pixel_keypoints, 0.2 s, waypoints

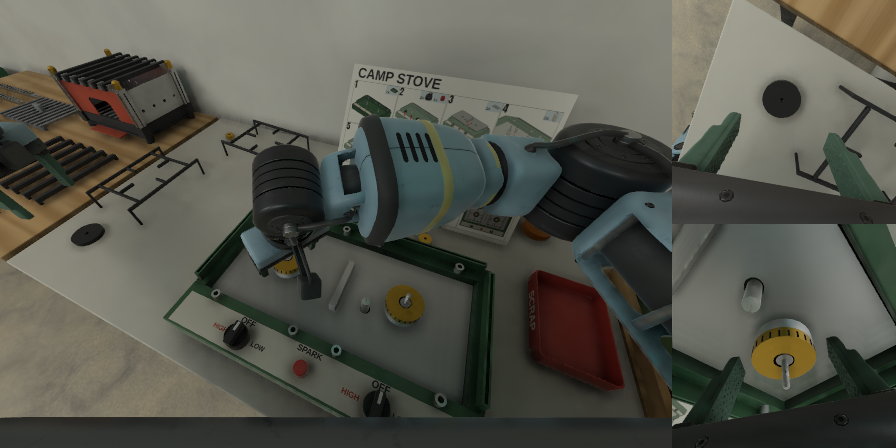R -84 55 444, -17 41 89, -81 46 -37, 81. L -560 -55 495, 0 65 76, 16 -75 64, 82. Base. Head 0 49. Camera 1319, 0 -65 -76

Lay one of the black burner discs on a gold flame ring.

R451502499477524501422570496 L148373500 B500499500 E501500
